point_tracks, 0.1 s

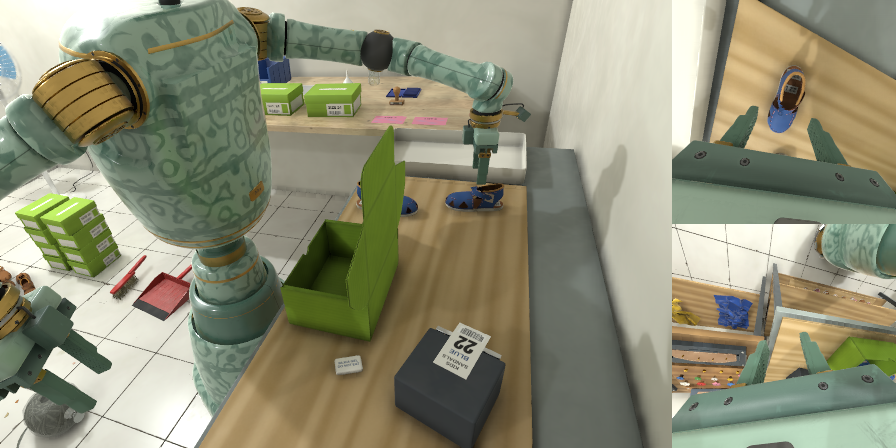R -303 196 501, 44 72 54, -11 -56 82, 44. L 346 -128 981, 10 81 57, -15 58 -80, 70. Base. Camera 597, -10 -82 -57
0: (4.3, 325.2, 0.436)
1: (79.2, 405.5, 0.475)
2: (99.1, 360.0, 0.528)
10: (483.8, 122.7, 0.912)
11: (480.9, 179.3, 0.945)
12: (475.9, 161.5, 1.017)
base: (0.000, 0.000, 0.000)

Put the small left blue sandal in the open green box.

0: (4.2, 325.4, 0.436)
1: (79.2, 405.6, 0.475)
2: (99.1, 360.1, 0.528)
10: (483.4, 127.1, 0.918)
11: (480.0, 183.3, 0.951)
12: (476.1, 165.2, 1.022)
